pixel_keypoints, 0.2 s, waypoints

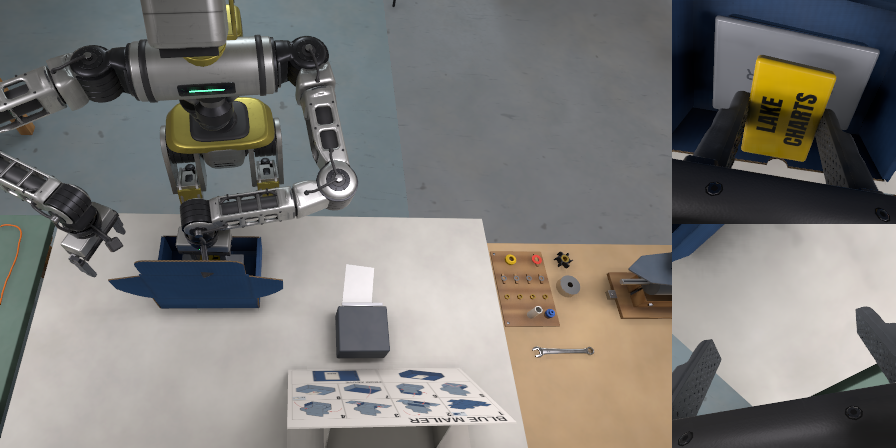R -523 60 1082, -9 47 88, -34 81 -47, 105. L -297 83 1132, -10 46 88, -100 -4 -9, 51. Base. Camera 1176, 9 -47 -88

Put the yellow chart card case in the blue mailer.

R251501500 L364516500359550499385550499 B500500500
